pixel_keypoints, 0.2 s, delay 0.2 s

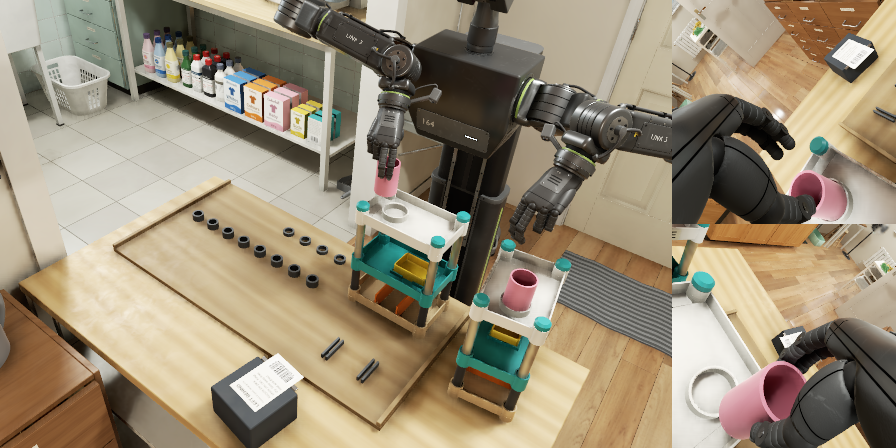R 106 -115 1165, -6 79 61, -26 58 -78, 42, tips 13 11 104, 20 65 105, 5 65 105, -8 35 48, -18 34 43. L 324 10 968, -6 79 60, 77 -35 53, 40, tips 13 -13 104, 20 -65 105, 5 -66 106, -9 -34 56, -18 -33 50. Base. Camera 1796, 6 -79 -61

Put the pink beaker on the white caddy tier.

R570359497565429492559446502t501513498i500494499m500492498r500500500l500500500 L710416500t500501500i500500500m500500500r500499499l500500500 B500500500
